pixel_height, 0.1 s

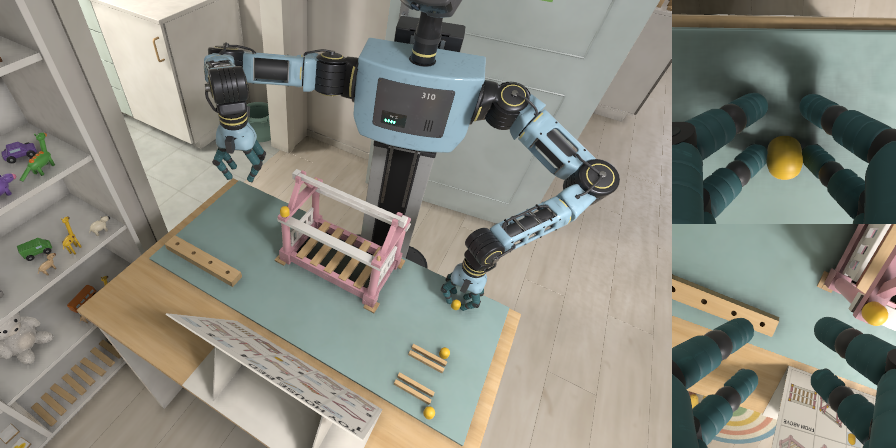R -193 641 744, 0 100 0, 99 0 -12, 35, tips 19 -25 131, 19 26 131, -19 25 131, -19 -25 131. L 381 936 594, 0 100 0, 86 0 -50, 18, tips 18 17 131, 19 -17 131, -19 -18 132, -19 20 132. Base. Camera 961, 4 74 67, 100 -5 0

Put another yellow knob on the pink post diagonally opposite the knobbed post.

R241170319i500500500m500500501r500499499 L458293040500500500495t501500500i500501500m500502499r500496499 B500500500
